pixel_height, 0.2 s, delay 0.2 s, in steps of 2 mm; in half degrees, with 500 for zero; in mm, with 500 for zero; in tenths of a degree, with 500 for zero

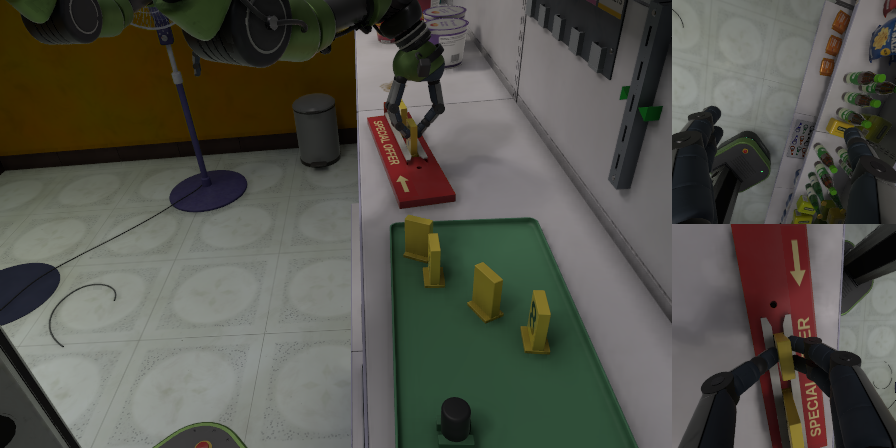R 101 404 869, -14 96 -23, -99 -16 -5, 6, tips 0 -12 144, 12 11 147, -12 11 146. L -331 384 1334, 9 99 12, 99 -10 12, 126, tips 0 75 145, 12 -74 147, -12 -74 147. Base. Camera 1438, -6 57 82, 100 10 0

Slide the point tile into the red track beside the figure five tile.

R405117517500500500494t500521489i500479490m500482491 L224061527500500500500 B500500500
